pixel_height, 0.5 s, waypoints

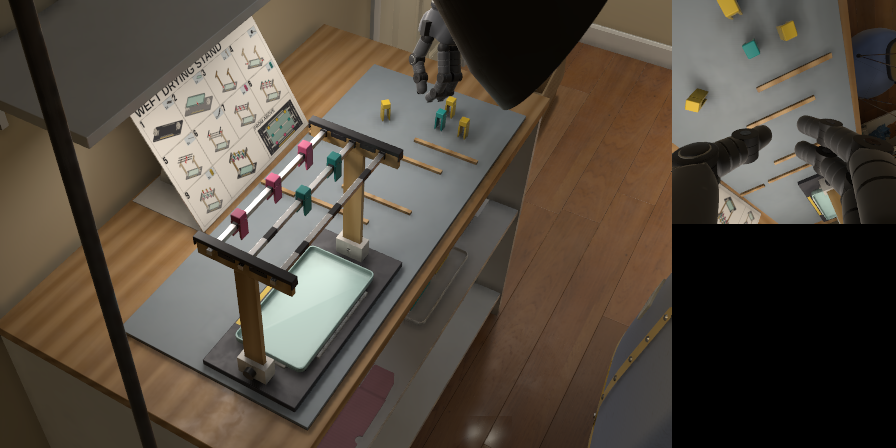R 208 1145 1544, -13 95 -30, 54 -19 -82, 25, tips 0 -25 177, 15 23 178, -15 23 178. Base. Camera 1318, 0 71 70, 100 0 0

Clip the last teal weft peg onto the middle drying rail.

R439100091500497495501t500501500i500500500m500500500
